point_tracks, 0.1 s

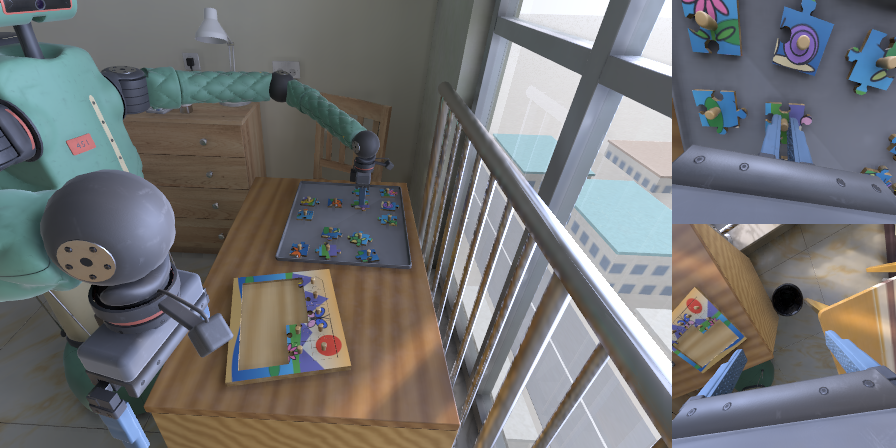R -176 174 407, -2 82 57, -26 54 -80, 110. L 92 -84 1321, -2 82 57, -11 56 -82, 10. Base. Camera 702, 2 -83 -56
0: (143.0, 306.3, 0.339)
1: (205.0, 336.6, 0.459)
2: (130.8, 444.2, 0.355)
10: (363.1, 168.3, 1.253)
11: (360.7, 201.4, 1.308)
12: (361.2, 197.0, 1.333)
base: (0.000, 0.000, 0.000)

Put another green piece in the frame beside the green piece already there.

0: (143.0, 306.4, 0.339)
1: (205.1, 336.8, 0.459)
2: (130.9, 444.4, 0.355)
10: (363.2, 167.1, 1.250)
11: (360.8, 199.6, 1.309)
12: (361.2, 196.7, 1.326)
